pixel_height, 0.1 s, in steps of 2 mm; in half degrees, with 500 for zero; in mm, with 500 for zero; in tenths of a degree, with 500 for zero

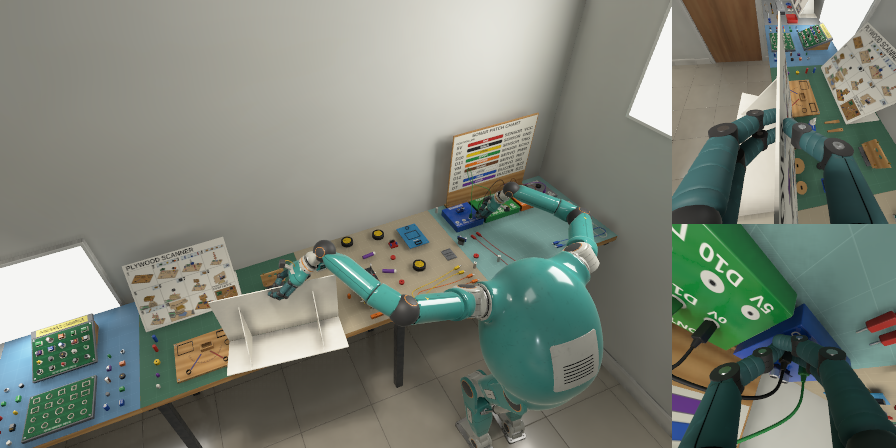R 595 1431 1649, -40 85 34, -33 22 -92, 0, tips 0 -8 144, 12 -4 142, -12 14 147. L -298 1089 927, -78 62 -12, -17 -2 99, 0, tips 0 5 145, 12 -11 145, -12 -7 145. Base. Camera 2305, -6 66 75, 100 8 0

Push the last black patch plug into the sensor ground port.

R479212438500500500501t500497499i500503500m500503499 L273290609t500474483i500522489m500527483 B500500500
